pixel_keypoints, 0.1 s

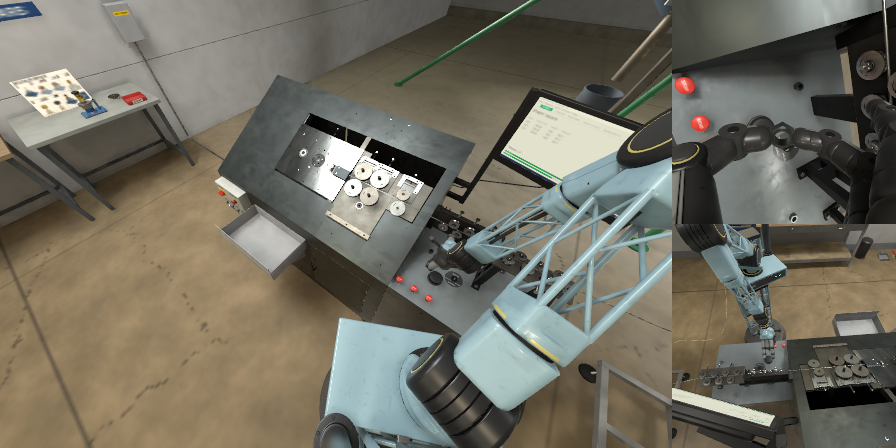R 452 140 986, 14 13 98, 75 -66 -2, 19, tips 0 -24 157, 30 96 176, 0 18 160, -30 106 172. Base. Camera 1939, 0 -61 -80

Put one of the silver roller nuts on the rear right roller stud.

R602531516592533515595526515t500505498i500500500m500490495r500503498 B500500500
